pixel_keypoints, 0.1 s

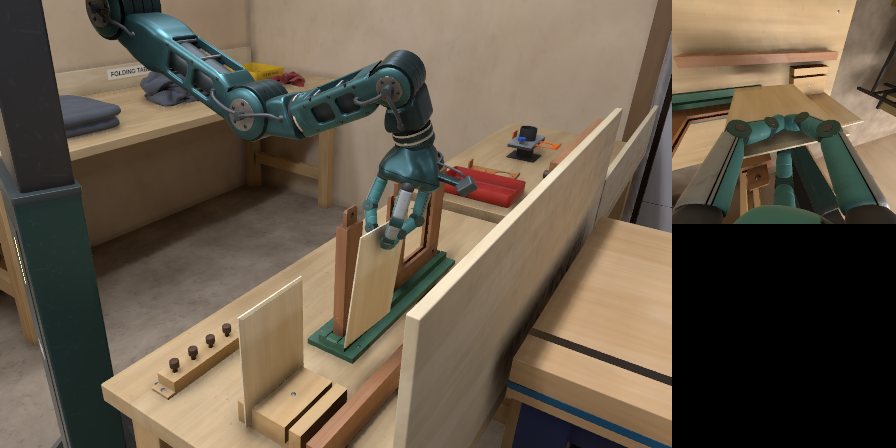R 78 25 855, -29 93 22, -85 -15 -51, 0, tips 0 -6 151, 5 3 150, -11 7 153. Base. Camera 1422, 3 -90 -43

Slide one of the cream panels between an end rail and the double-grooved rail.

R588390539580501547553495527t500526481i470483472m538478466 B500500500
